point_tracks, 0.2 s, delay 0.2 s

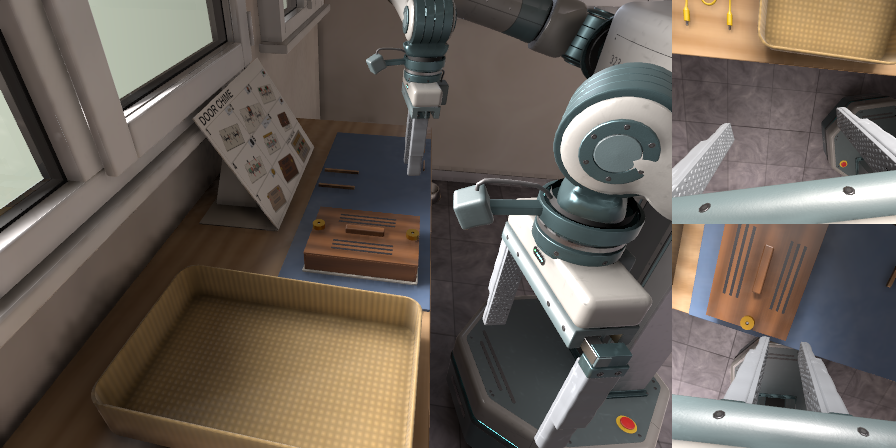R 149 -119 835, 0 80 60, -1 -60 80, 37. L 187 145 432, 1 80 60, -6 -60 80, 128. Base. Camera 1351, 0 -80 -60
0: (418.2, 102.5, 0.763)
1: (413.5, 169.2, 0.812)
2: (409.1, 155.2, 0.858)
10: (555.8, 281.5, 0.360)
11: (493.5, 310.9, 0.491)
12: (554.4, 440.2, 0.373)
base: (0.000, 0.000, 0.000)

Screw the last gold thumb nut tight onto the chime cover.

0: (417.9, 101.4, 0.763)
1: (413.3, 168.1, 0.813)
2: (408.9, 154.0, 0.858)
10: (555.7, 282.4, 0.360)
11: (493.4, 311.5, 0.491)
12: (554.3, 441.0, 0.373)
